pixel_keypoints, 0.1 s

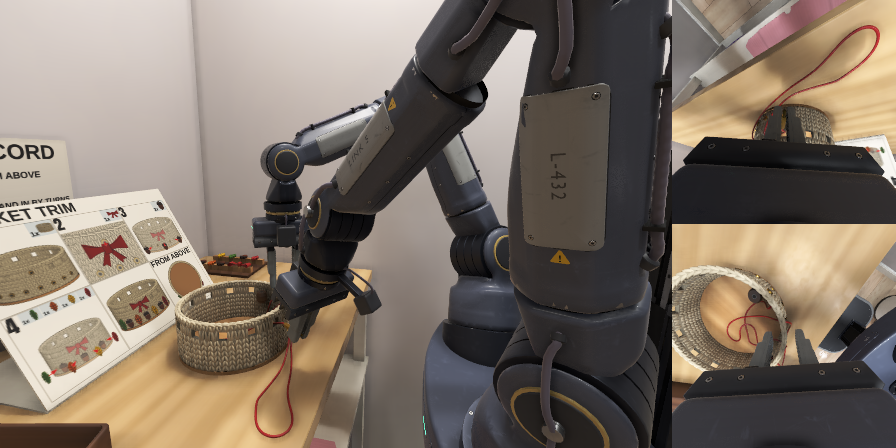R -99 107 644, -1 98 20, 95 -5 30, 32. L -60 172 536, -30 83 48, -73 13 -67, 7. Base. Camera 347, 1 -98 -20

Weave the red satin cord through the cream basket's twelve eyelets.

R447501503434594503461590503 L482574500457661504467655496 B500500500
